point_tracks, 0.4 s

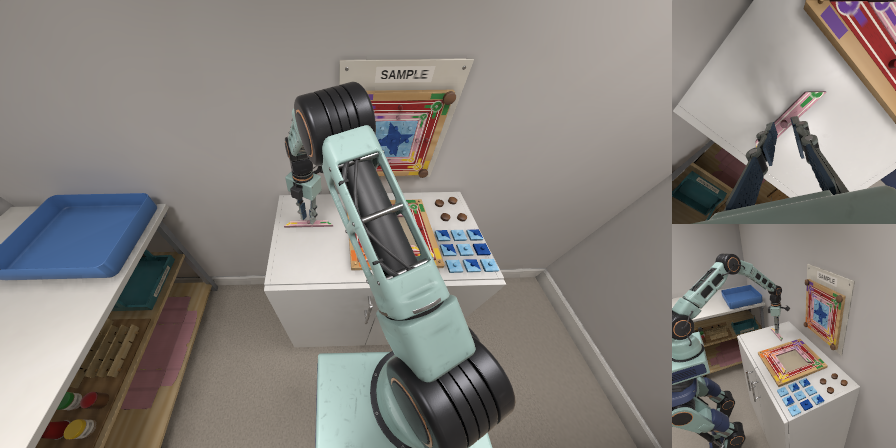R -101 -28 880, 0 64 77, 88 37 -31, 28. Base. Camera 1509, 0 -63 -77
0: (303.9, 190.4, 0.788)
1: (301.6, 212.7, 0.887)
2: (312.7, 217.5, 0.872)
base: (0.000, 0.000, 0.000)

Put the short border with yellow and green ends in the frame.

0: (304.0, 193.9, 0.799)
1: (301.8, 215.5, 0.899)
2: (312.7, 220.3, 0.884)
